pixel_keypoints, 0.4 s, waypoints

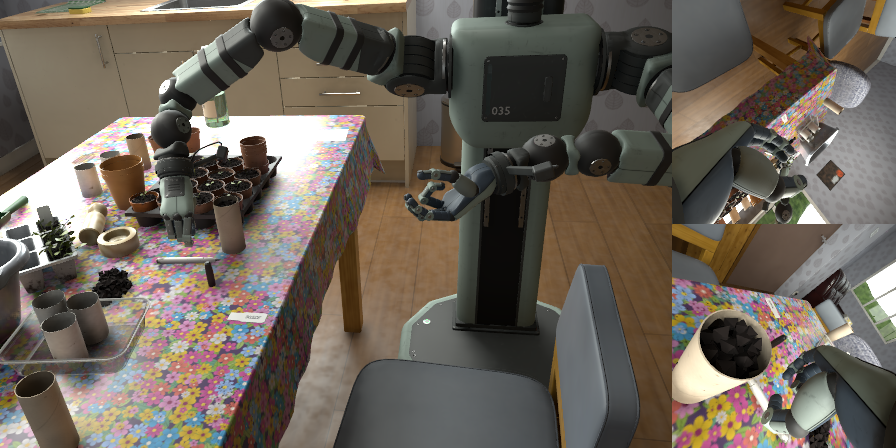R -257 31 1029, 6 88 48, 13 47 -87, 13, tips 14 21 90, 14 57 91, 5 36 62, -9 34 55. L 119 -50 829, -91 -23 -35, 36 -86 -37, 27, tips 12 -20 105, 20 -59 105, 5 -59 105, -9 -34 56. Camera 548, -7 -87 -48

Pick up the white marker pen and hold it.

R343433500356519498355530502t500500500i499500500m500500499r500500500 L621484554576438524560471524t500500500i500501500m500500500r500500500
